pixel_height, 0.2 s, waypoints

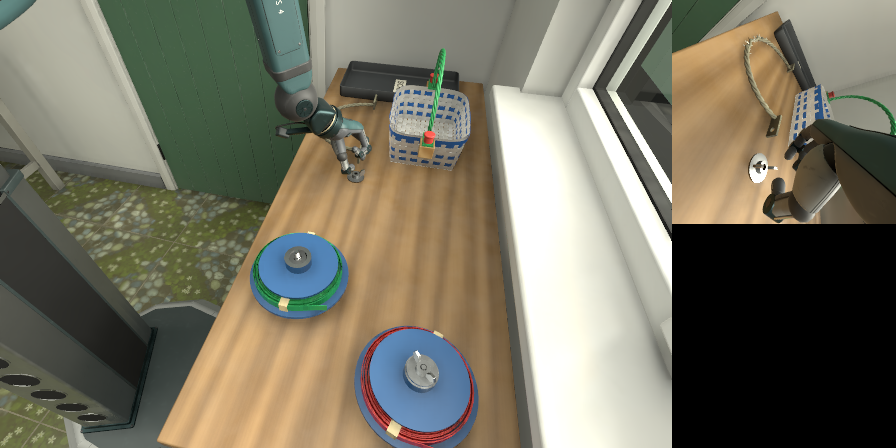R 57 515 637, 35 91 -23, 55 0 84, 19, tips 16 23 106, 17 70 108, 6 44 74. Camera 552, 1 75 67, 100 -1 0

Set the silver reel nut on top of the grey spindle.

R358171021500500500499t501502500i501498500m500500500
